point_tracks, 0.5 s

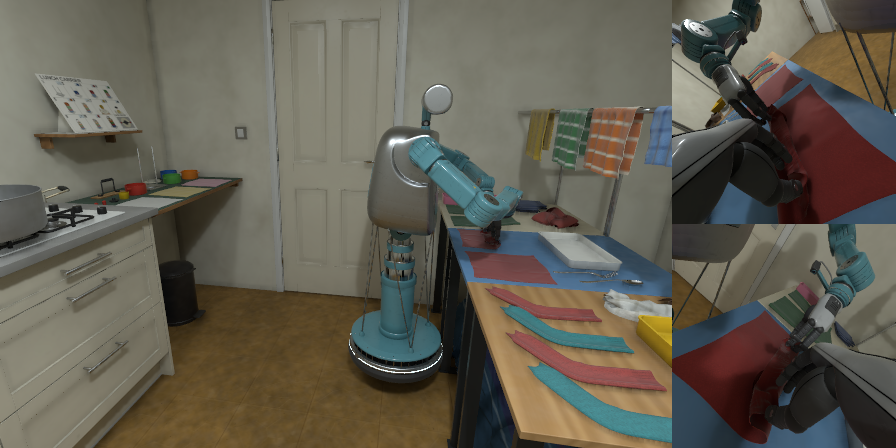R 678 51 1552, 0 96 28, 23 -28 93, 30, tips 15 24 124, 21 69 125, 4 69 126. L 692 19 1707, -1 96 29, 4 -29 96, 27, tips 15 -26 125, 21 -68 125, 4 -68 125. Base. Camera 1322, 0 -96 -29
0: (498.2, 207.6, 1.518)
1: (495.8, 236.9, 1.529)
2: (493.6, 233.3, 1.576)
3: (0.015, 0.024, 0.124)
4: (0.021, 0.069, 0.125)
5: (0.004, 0.069, 0.126)
10: (486.6, 201.9, 1.672)
11: (481.6, 225.5, 1.729)
12: (485.1, 228.5, 1.684)
13: (0.015, -0.026, 0.125)
14: (0.021, -0.068, 0.125)
15: (0.004, -0.068, 0.125)
base: (0.000, 0.000, 0.000)

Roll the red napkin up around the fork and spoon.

0: (497.7, 210.1, 1.521)
1: (495.4, 239.3, 1.532)
2: (493.2, 235.6, 1.579)
10: (486.0, 204.0, 1.675)
11: (481.2, 227.5, 1.732)
12: (484.6, 230.5, 1.687)
15: (0.004, -0.067, 0.125)
